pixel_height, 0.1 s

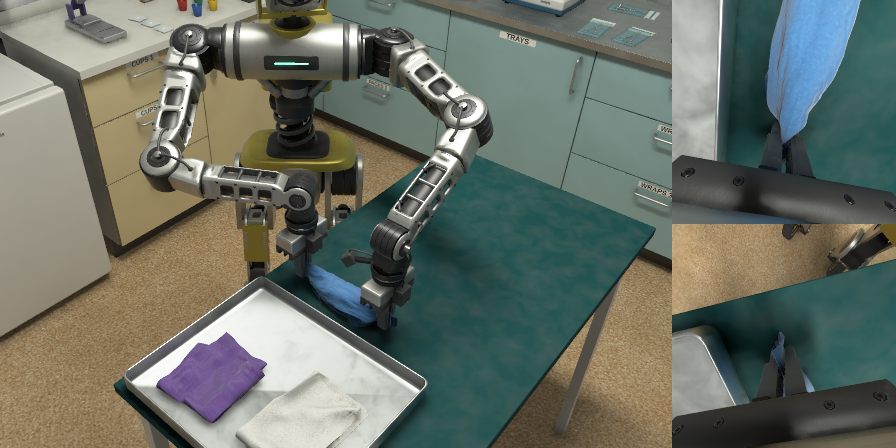R -64 973 1081, 0 100 0, 65 0 76, 5. L 107 973 929, 1 100 0, 66 0 75, 6. Base. Camera 1003, 0 62 79, 100 -1 0

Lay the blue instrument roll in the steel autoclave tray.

R302265041500500500499 L385316041500500500499 B500500500
